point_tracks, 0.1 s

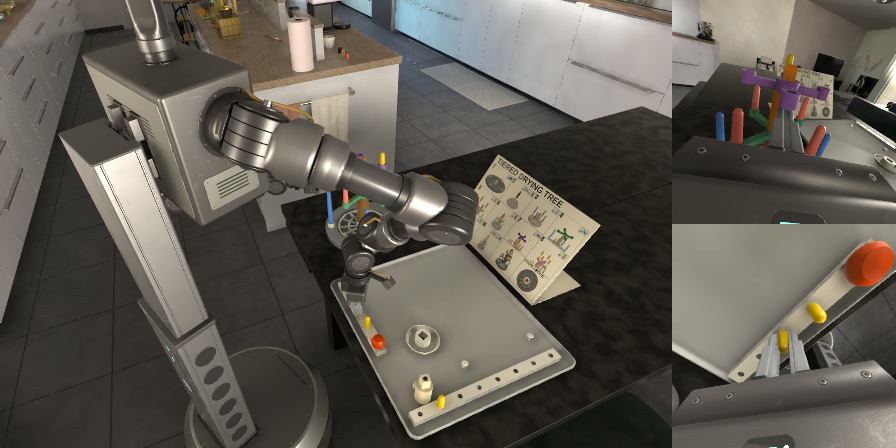R 65 232 1153, 5 77 64, -18 63 -75, 14. L 17 -153 1325, 100 -6 0, 4 63 -77, 0. Base. Camera 1753, -5 -77 -64
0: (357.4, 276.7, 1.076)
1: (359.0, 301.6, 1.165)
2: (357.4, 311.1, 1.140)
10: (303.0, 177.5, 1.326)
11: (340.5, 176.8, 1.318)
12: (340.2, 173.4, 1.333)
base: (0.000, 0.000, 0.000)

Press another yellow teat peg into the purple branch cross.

0: (357.3, 273.5, 1.068)
1: (358.7, 300.7, 1.153)
2: (357.7, 306.5, 1.137)
10: (303.0, 177.5, 1.326)
11: (340.6, 176.8, 1.318)
12: (340.3, 173.3, 1.333)
